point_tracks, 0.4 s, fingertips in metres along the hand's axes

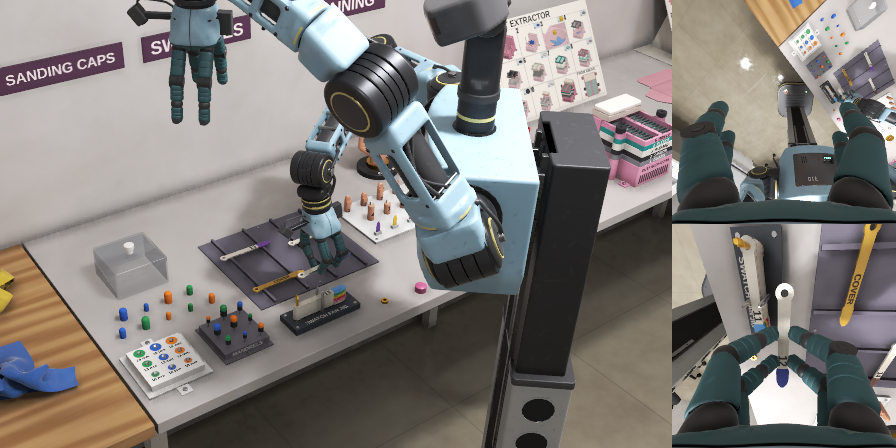R -23 79 1846, 10 84 53, -58 -38 72, 7, tips 19 -12 130, 19 11 130, -19 10 130, -19 -13 130. L -190 -183 1264, -3 84 55, 8 -54 84, 112, tips 19 66 131, 19 -66 131, -19 -66 131, -19 66 131. Base. Camera 1168, 3 -84 -55
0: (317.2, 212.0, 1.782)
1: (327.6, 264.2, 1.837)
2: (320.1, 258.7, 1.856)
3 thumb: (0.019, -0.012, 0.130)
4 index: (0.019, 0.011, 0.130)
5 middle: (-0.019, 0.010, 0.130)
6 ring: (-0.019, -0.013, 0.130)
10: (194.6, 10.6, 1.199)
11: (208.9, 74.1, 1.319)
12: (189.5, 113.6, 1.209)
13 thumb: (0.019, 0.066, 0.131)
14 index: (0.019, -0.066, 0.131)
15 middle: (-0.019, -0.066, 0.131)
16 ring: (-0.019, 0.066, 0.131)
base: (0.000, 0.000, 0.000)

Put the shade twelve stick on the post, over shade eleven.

0: (307.3, 227.1, 1.740)
1: (321.1, 279.2, 1.794)
2: (315.5, 275.4, 1.809)
3 thumb: (0.019, -0.003, 0.127)
4 index: (0.019, -0.002, 0.124)
5 middle: (-0.019, -0.005, 0.123)
6 ring: (-0.019, 0.000, 0.124)
10: (194.8, 10.7, 1.198)
11: (208.9, 74.2, 1.319)
12: (189.6, 113.9, 1.209)
